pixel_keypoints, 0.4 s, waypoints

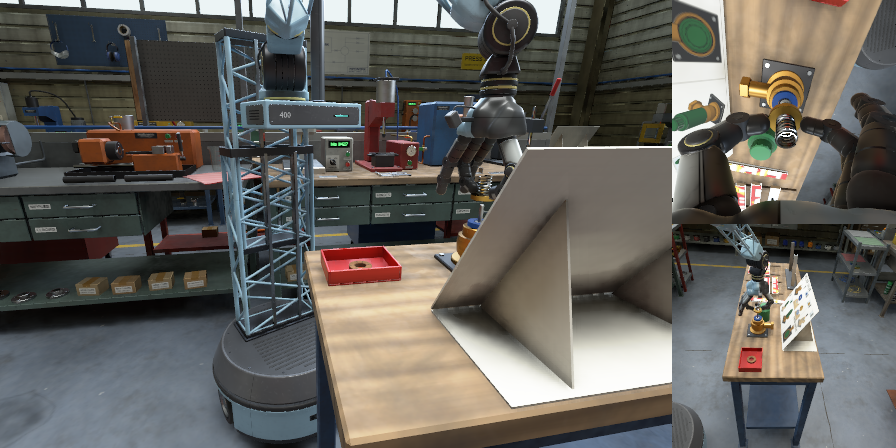R 286 -58 636, 0 96 29, -29 -28 92, 37, tips 0 -30 158, 30 95 176, 0 31 160, -30 95 176. Camera 287, 0 -96 -29

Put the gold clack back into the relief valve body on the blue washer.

R653373508652471519637465498t500507497i500500500m500488495r500500500
